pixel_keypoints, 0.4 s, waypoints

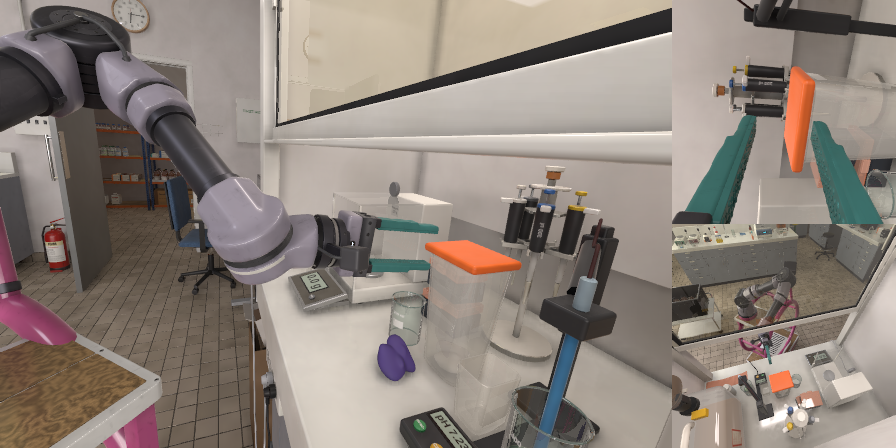R 131 34 446, 93 7 37, -16 97 21, 45. Camera 404, 6 -97 -24

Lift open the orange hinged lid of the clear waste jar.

R531547616599513602592569604
